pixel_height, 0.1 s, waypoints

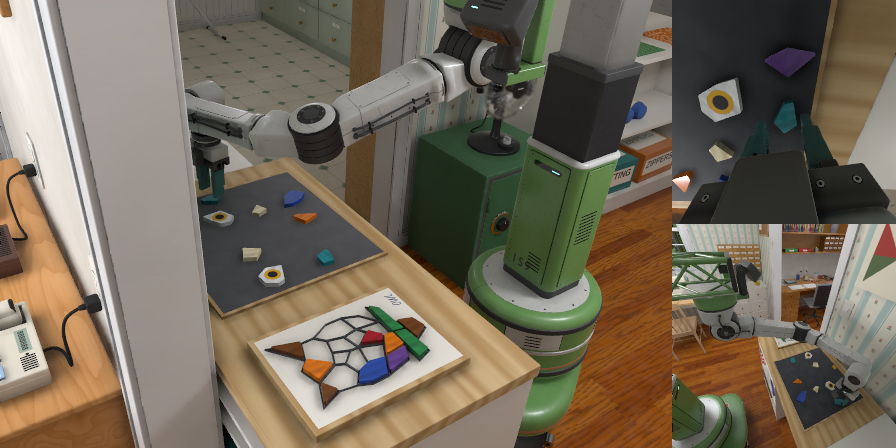R -281 769 1316, 0 100 0, -74 0 67, 43. Base. Camera 818, 1 55 84, 100 -3 0

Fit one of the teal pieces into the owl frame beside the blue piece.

R211194027 B500500500
